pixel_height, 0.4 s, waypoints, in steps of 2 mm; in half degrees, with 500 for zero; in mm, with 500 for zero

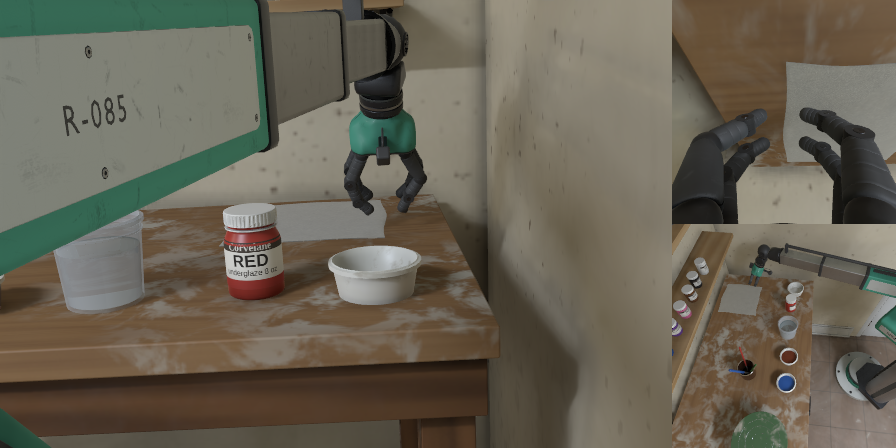R 57 256 1127, 1 92 38, -100 0 3, 34, tips 18 -25 147, 18 25 147, -18 25 147, -18 -25 147. Camera 1162, -2 25 97, 100 6 0

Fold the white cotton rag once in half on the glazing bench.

R369204443455511504501t500500500i500500501m500500501r500500501
